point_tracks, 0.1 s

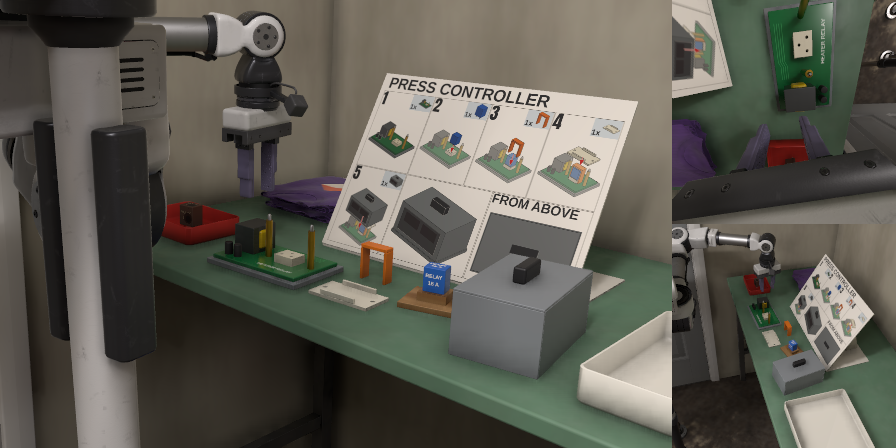R -119 -58 1262, -3 96 28, -53 22 -82, 42. Base. Camera 394, 4 -96 -27
0: (256.9, 105.6, 1.228)
1: (268.6, 181.1, 1.287)
2: (243.9, 188.7, 1.237)
base: (0.000, 0.000, 0.000)

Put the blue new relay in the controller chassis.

0: (283.8, 107.6, 1.197)
1: (294.3, 185.1, 1.256)
2: (270.6, 192.9, 1.204)
